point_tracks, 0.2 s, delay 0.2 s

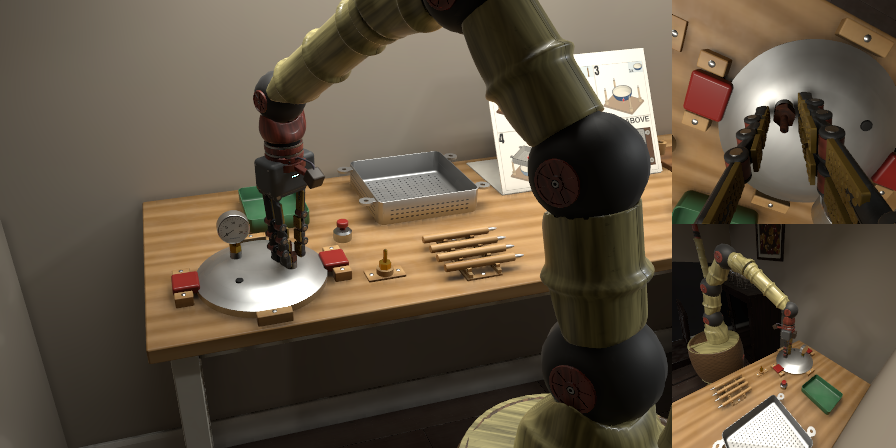R -80 44 1165, 2 88 48, -74 33 -58, 29. Base. Camera 664, -2 -88 -48
0: (285.4, 186.4, 1.107)
1: (300.1, 243.3, 1.179)
2: (278.4, 253.2, 1.150)
base: (0.000, 0.000, 0.000)

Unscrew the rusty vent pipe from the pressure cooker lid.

0: (285.6, 186.4, 1.107)
1: (302.8, 248.9, 1.161)
2: (275.6, 247.2, 1.168)
